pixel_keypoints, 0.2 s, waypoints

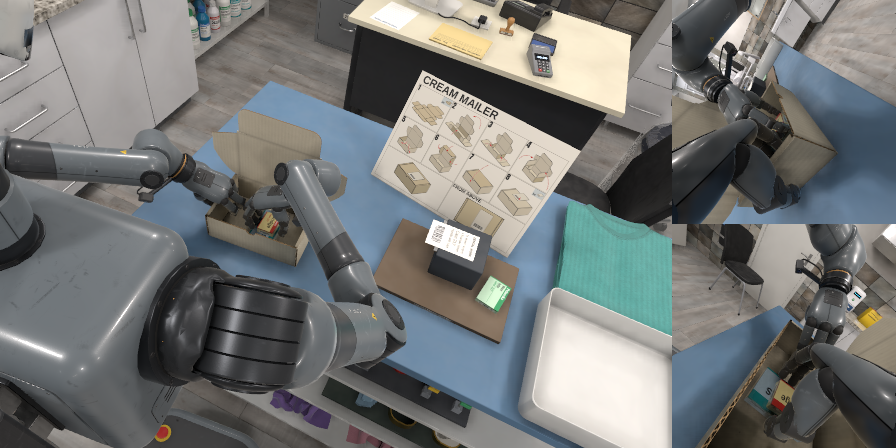R -161 6 1090, -12 63 77, -94 -33 12, 54, tips 17 11 124, 27 82 124, 6 81 124, -16 82 121. L -268 -43 1106, 6 34 94, -96 -24 14, 34, tips 17 -21 124, 26 -72 125, 6 -71 125, -13 -40 68. Base. Camera 1767, 12 -62 -78

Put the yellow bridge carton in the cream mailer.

R430428458445492462413474462t500500500i500500500m500516500r500500500 L374445505376472505400481505t500501499i500501500m500496500r500500501 B500500500
